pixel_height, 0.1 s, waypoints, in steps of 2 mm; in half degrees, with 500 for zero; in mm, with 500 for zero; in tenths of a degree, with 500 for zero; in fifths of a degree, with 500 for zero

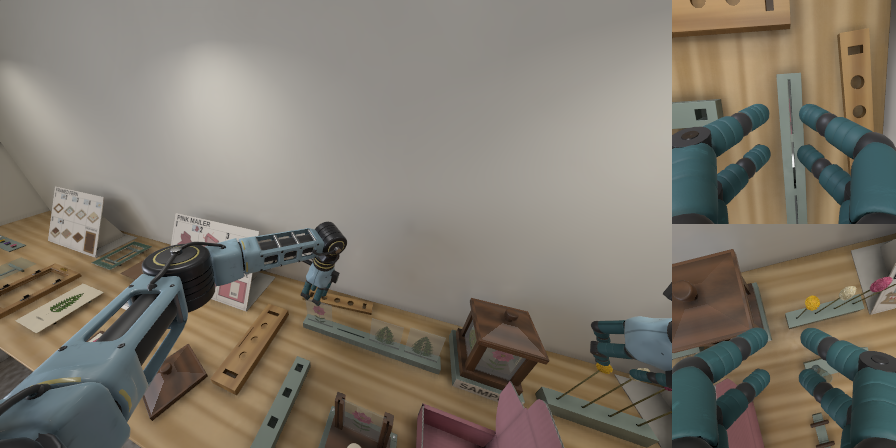R 478 381 212, 27 88 39, 83 0 -56, 23, tips 19 -19 131, 19 20 131, -19 20 131, -19 -20 131. L -61 527 478, -20 97 9, 42 0 91, 22, tips 19 19 131, 19 -19 131, -19 -19 131, -19 19 131. Base. Head 21 30. Camera 1521, 0 51 86, 100 0 0

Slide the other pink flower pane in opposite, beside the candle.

R621355570500499500499t500500500i500500500m500500500r500500500 L314299480501492500499i500500500m500500500r500499500 B500500500
